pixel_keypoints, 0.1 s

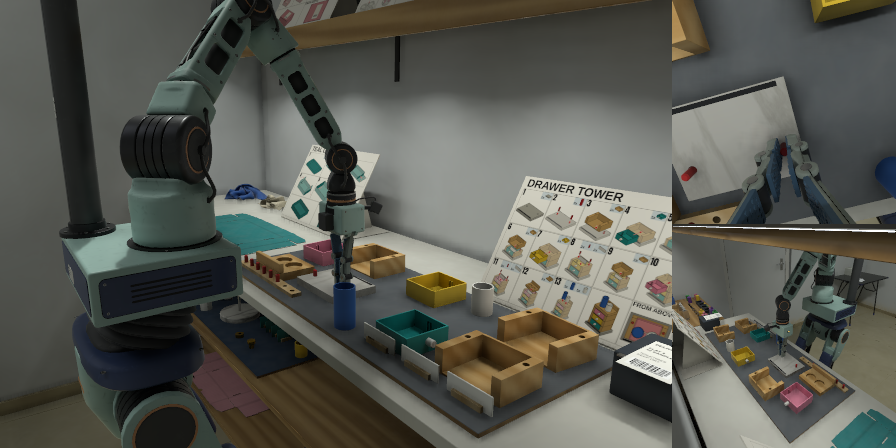R 14 130 1208, 2 97 25, 54 20 -82, 9. Base. Camera 466, -1 -97 -24

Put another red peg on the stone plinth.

R505509500500581505511589496 B500500500
